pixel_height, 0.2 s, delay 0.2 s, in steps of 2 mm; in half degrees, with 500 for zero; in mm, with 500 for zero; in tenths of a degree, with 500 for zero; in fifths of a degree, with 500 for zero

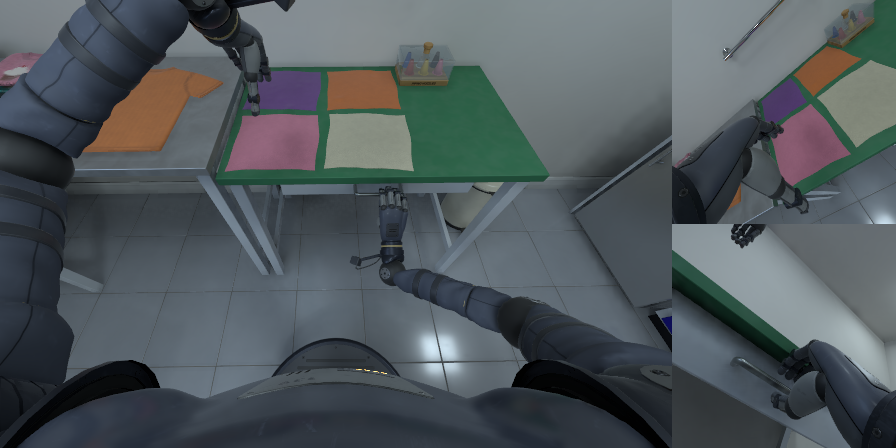R 138 586 470, -1 18 98, 0 -98 18, 27, tips 15 26 124, 21 68 125, 4 68 125, -13 68 122, -28 70 110. L -147 271 480, 0 100 0, 0 0 -100, 96, tips 15 12 123, 21 -106 124, 4 -106 125, -13 -107 122, -28 -104 102. Base. Head 0 57. Camera 1265, 0 84 54, 100 0 0

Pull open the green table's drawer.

R381194339500500500501t500500500i500500500m500500500r500500500l500501500 L259090497 B500500500
